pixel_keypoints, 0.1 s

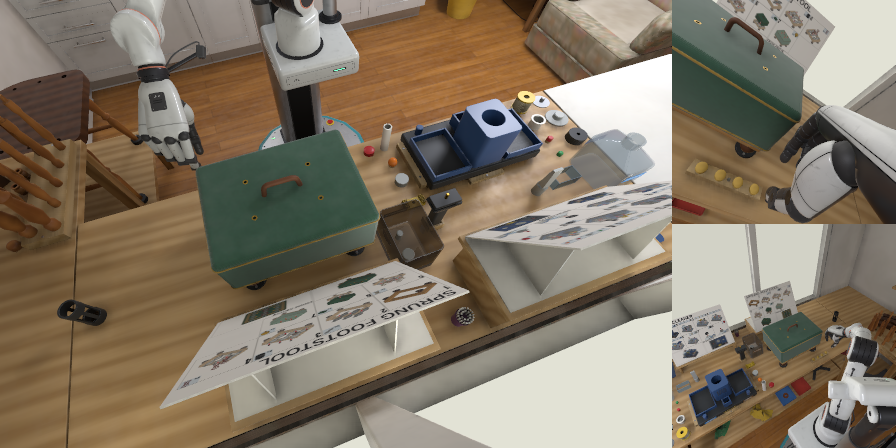R -367 -177 813, 5 52 85, 20 83 -52, 26, tips 22 34 177, 22 99 178, 9 62 105, -14 57 94, -31 55 85. Base. Camera 798, -2 -46 -89

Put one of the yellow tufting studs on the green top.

R349369561368410551368425557t500500500i500501500m500500500r500501500l500500500 B500500500
